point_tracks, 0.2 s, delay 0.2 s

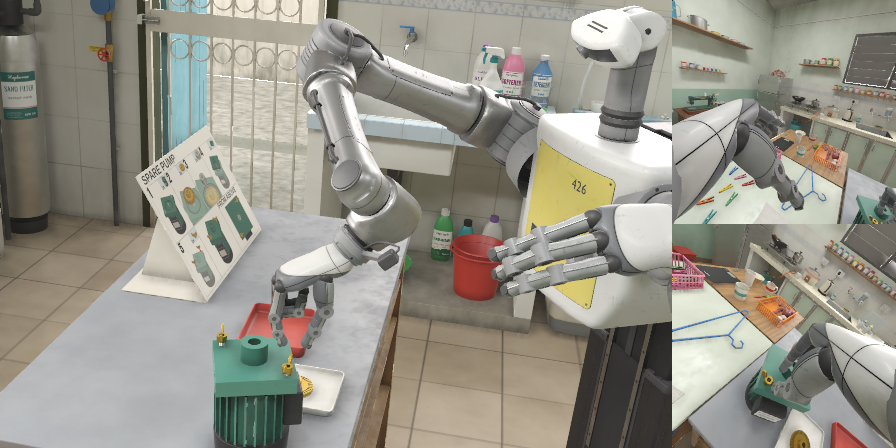R -61 167 1187, -15 94 30, -99 -11 -13, 9, tips 16 33 134, 17 68 136, 7 48 71, -11 45 65. L 199 40 807, -71 38 59, 66 10 74, 104, tips 9 10 133, 25 -112 135, 7 -113 135, -11 -113 131. Base. Camera 818, 6 -92 -38
0: (304.7, 260.6, 1.151)
1: (303.3, 337.7, 1.189)
2: (284.0, 335.9, 1.185)
3: (0.016, 0.033, 0.134)
4: (0.017, 0.068, 0.136)
5: (0.007, 0.048, 0.071)
6: (-0.011, 0.045, 0.065)
10: (648.0, 216.9, 0.737)
11: (563.2, 267.0, 0.853)
12: (503.3, 259.8, 0.762)
13: (0.009, 0.010, 0.133)
14: (0.025, -0.112, 0.135)
15: (0.007, -0.113, 0.135)
16: (-0.011, -0.113, 0.131)
base: (0.000, 0.000, 0.000)

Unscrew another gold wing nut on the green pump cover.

0: (325.3, 254.6, 1.160)
1: (312.3, 334.1, 1.185)
2: (291.6, 331.9, 1.163)
3: (0.015, 0.027, 0.134)
4: (0.016, 0.073, 0.136)
5: (0.007, 0.047, 0.079)
6: (-0.011, 0.044, 0.071)
10: (647.4, 216.5, 0.737)
11: (562.7, 266.8, 0.854)
12: (502.8, 259.5, 0.762)
